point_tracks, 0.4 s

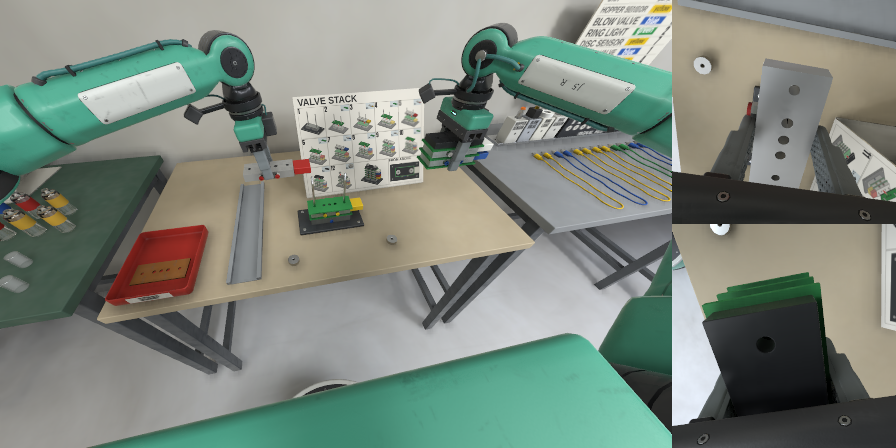R 267 -159 545, 0 68 73, -19 -72 67, 56. L -158 -132 524, 10 66 74, -19 -72 67, 46. Base. Camera 498, 0 -68 -73
0: (466.4, 104.2, 0.458)
1: (453.7, 165.7, 0.520)
2: (437.5, 149.4, 0.571)
10: (246.7, 113.4, 0.435)
11: (267.0, 158.9, 0.546)
12: (266.8, 174.4, 0.502)
base: (0.000, 0.000, 0.000)

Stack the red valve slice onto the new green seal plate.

0: (466.6, 103.1, 0.456)
1: (452.9, 163.8, 0.522)
2: (438.7, 149.7, 0.566)
10: (297.9, 107.9, 0.446)
11: (307.9, 154.5, 0.554)
12: (310.7, 167.0, 0.517)
